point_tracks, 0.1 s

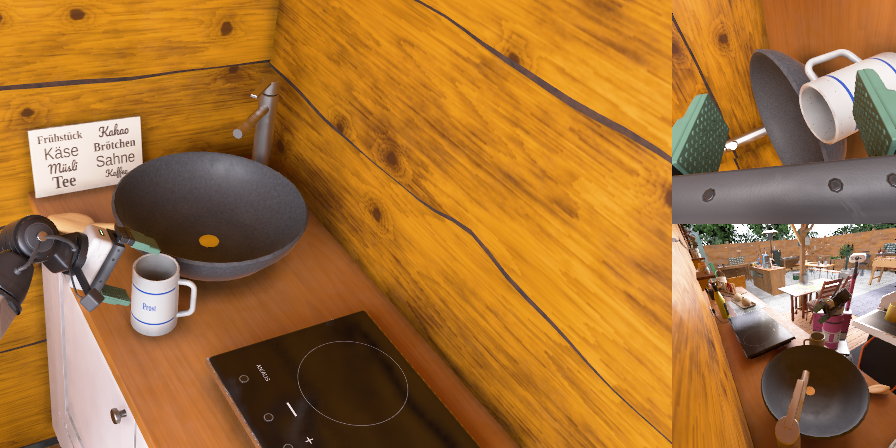R -334 78 1315, 72 29 63, -53 82 23, 94. Camera 1089, 17 -80 -58
0: (67.1, 251.0, 1.239)
1: (150.7, 242.2, 1.302)
2: (118.6, 297.5, 1.328)

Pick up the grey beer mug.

0: (50.1, 257.8, 1.255)
1: (129.8, 240.5, 1.328)
2: (109.1, 305.0, 1.329)
